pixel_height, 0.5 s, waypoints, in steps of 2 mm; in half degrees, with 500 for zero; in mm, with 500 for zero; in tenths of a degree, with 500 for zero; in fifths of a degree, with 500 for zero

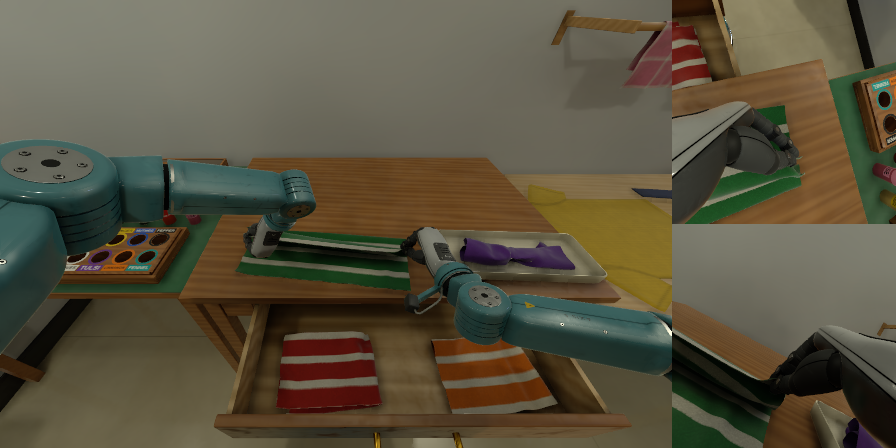R 163 423 385, -24 75 61, 10 -61 79, 0, tips 15 43 125, 21 51 126, 6 48 126. L -207 420 429, -58 43 69, 7 -82 57, 0, tips 15 -47 124, 23 -53 126, 3 -44 124. Base. Head 0 42. Camera 1306, 0 67 74, 100 0 0

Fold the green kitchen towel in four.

R405267430506502498500t504534484i498478490m499488494 L246251432500500500500t503473486i496521490m503508495
